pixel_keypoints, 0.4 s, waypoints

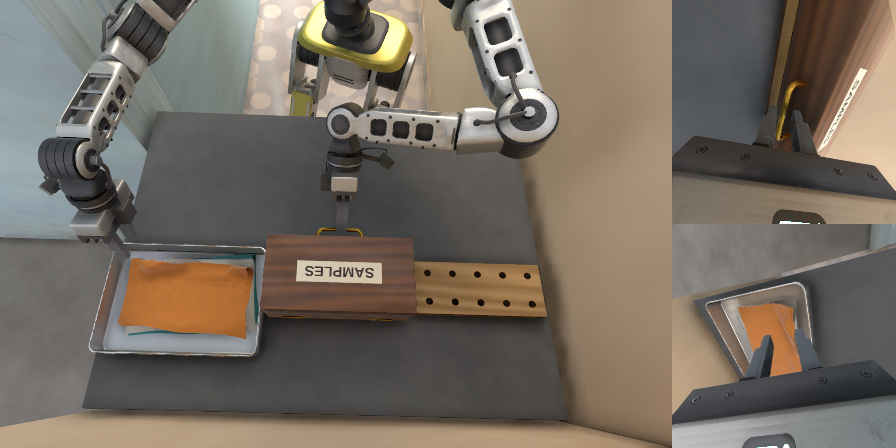R -404 39 697, -4 65 76, 1 -76 65, 31. L 12 1 747, -4 90 44, -1 44 -90, 20. Base. Camera 1561, 2 -37 -93

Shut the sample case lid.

R262440441284535438300490460 L508386468506484453506464486 B500500499
